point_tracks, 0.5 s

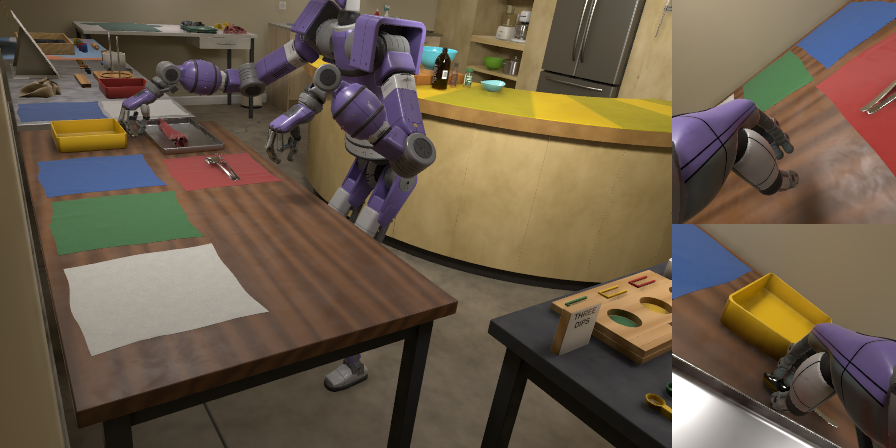R -666 -309 1776, -16 92 37, -85 6 -53, 16, tips 15 31 125, 24 62 125, 6 62 125, -10 40 66. L -134 -171 1368, -8 91 41, 86 -15 50, 22, tips 15 -28 124, 24 -65 126, 7 -66 125, -10 -40 66. Base. Camera 1409, 8 -91 -41
0: (135.0, 93.4, 1.732)
1: (139.8, 129.9, 1.786)
2: (128.4, 129.6, 1.766)
3: (0.015, 0.031, 0.125)
4: (0.024, 0.062, 0.125)
5: (0.006, 0.062, 0.125)
6: (-0.010, 0.040, 0.066)
10: (284.3, 109.2, 1.319)
11: (289.9, 155.2, 1.379)
12: (274.9, 156.7, 1.358)
13: (0.015, -0.028, 0.124)
14: (0.024, -0.065, 0.126)
15: (0.007, -0.066, 0.125)
16: (-0.010, -0.040, 0.066)
base: (0.000, 0.000, 0.000)

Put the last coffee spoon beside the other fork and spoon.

0: (134.8, 94.4, 1.733)
1: (139.6, 130.9, 1.787)
2: (128.2, 130.6, 1.767)
3: (0.015, 0.031, 0.124)
5: (0.006, 0.063, 0.125)
